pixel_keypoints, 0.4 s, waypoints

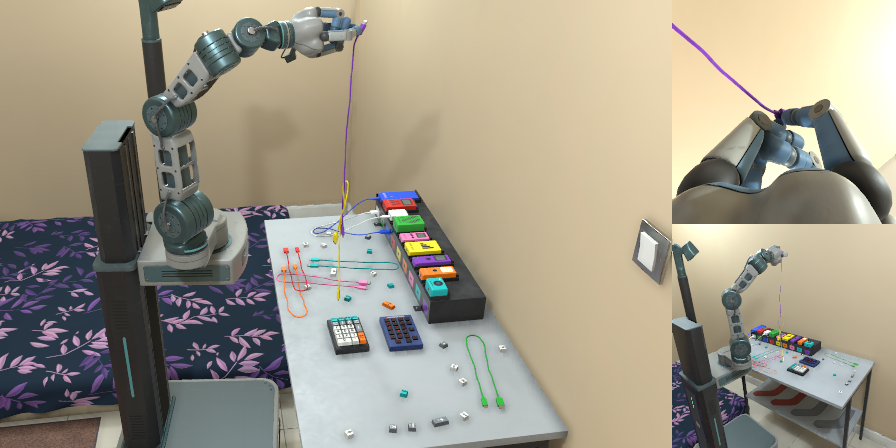R 43 -450 1585, 91 -18 38, 1 -89 -45, 0, tips 0 21 128, 9 0 153, 0 -19 96, -9 0 153. Base. Camera 1115, 2 -89 -46

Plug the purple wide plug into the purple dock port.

R471220479523225465523210465t500506493i483500488m500495502r517500488
